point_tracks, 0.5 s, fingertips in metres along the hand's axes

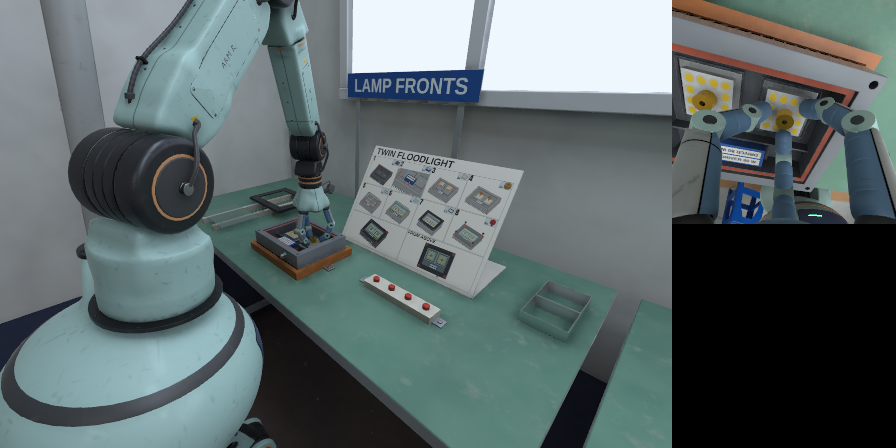R -64 37 878, 1 91 42, 45 37 -81, 31, tips 0 -22 146, 22 13 147, -20 11 147. Base. Camera 450, -1 -91 -41
0: (309.8, 195.3, 0.828)
1: (308.3, 232.7, 0.899)
2: (315.4, 240.1, 0.858)
3 thumb: (0.000, -0.022, 0.146)
4 index: (0.022, 0.013, 0.147)
5 middle: (-0.020, 0.011, 0.147)
base: (0.000, 0.000, 0.000)

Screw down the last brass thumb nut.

0: (310.0, 195.2, 0.828)
1: (303.3, 236.1, 0.880)
2: (320.5, 236.5, 0.877)
4 index: (0.019, 0.011, 0.147)
